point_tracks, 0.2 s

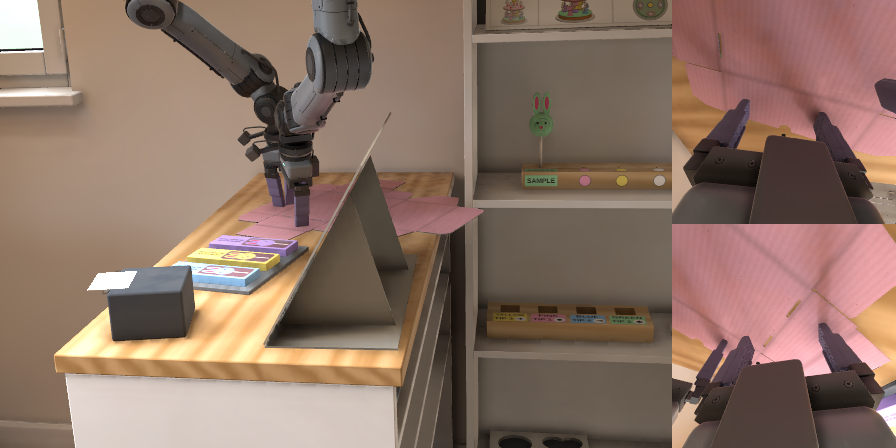R -82 -31 1950, 0 88 47, 24 46 -85, 94. L -102 -74 2103, 16 88 45, -49 47 -73, 93. Base. Camera 534, -5 -96 -28
0: (294.8, 156.2, 1.893)
1: (290.4, 196.6, 1.999)
2: (301.4, 220.9, 1.902)
10: (280.3, 141.5, 2.049)
11: (276.5, 201.4, 2.062)
12: (303.0, 179.4, 2.145)
base: (0.000, 0.000, 0.000)

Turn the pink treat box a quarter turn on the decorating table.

0: (301.7, 159.8, 1.886)
1: (293.7, 200.2, 1.991)
2: (309.0, 224.7, 1.896)
10: (277.9, 146.1, 2.039)
11: (275.0, 206.3, 2.051)
12: (298.5, 183.1, 2.138)
